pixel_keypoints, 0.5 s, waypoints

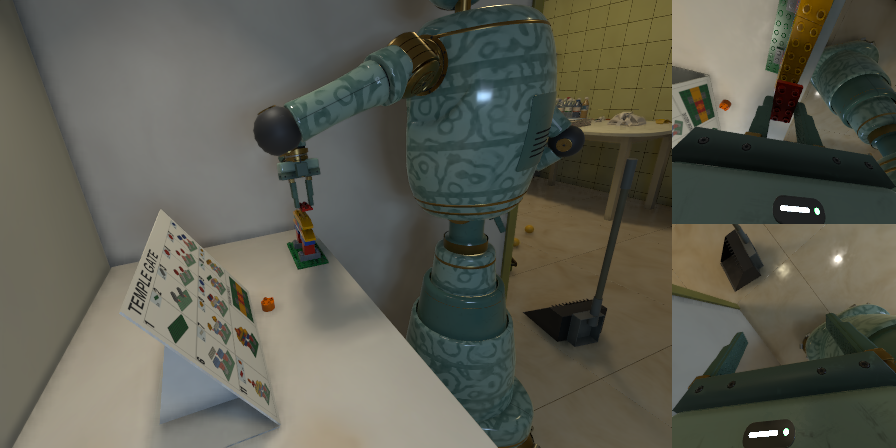R 606 -6 1277, 52 80 30, -8 40 -91, 110. L -93 -61 971, 14 97 21, 93 -20 32, 31. Base. Camera 1240, -8 -93 -37

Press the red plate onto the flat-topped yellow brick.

R646457500 L458412562467470555461472567
